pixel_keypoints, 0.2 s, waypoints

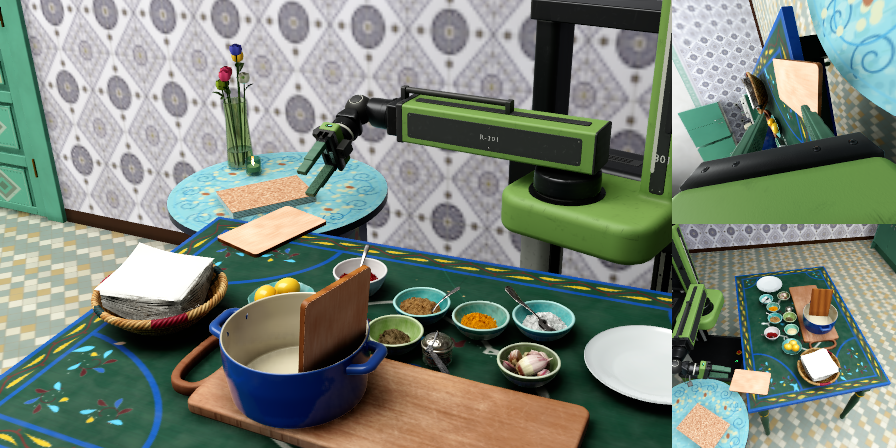R -64 -100 1879, -48 71 -52, 25 68 69, 58. Camera 800, -5 -90 -43

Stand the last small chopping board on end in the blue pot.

R497399506
